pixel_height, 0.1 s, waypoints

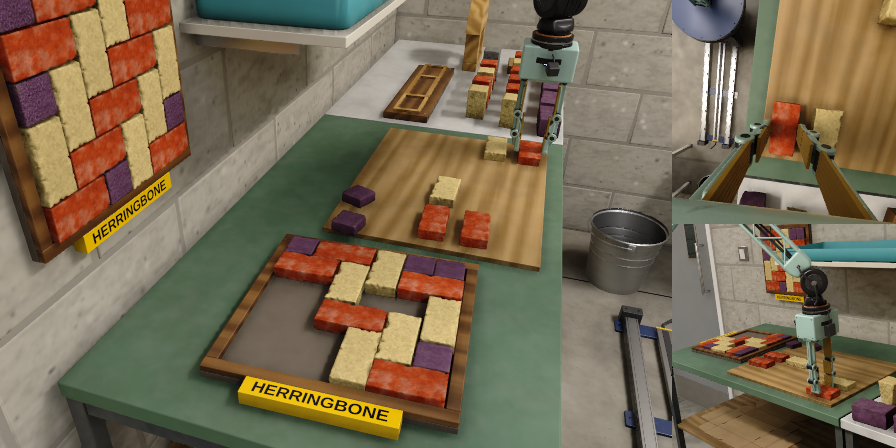R 488 568 1332, 0 100 0, -95 0 30, 51. Base. Camera 622, 0 52 85, 100 -1 0

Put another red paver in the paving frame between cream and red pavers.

R532135070500499500489 B500500500
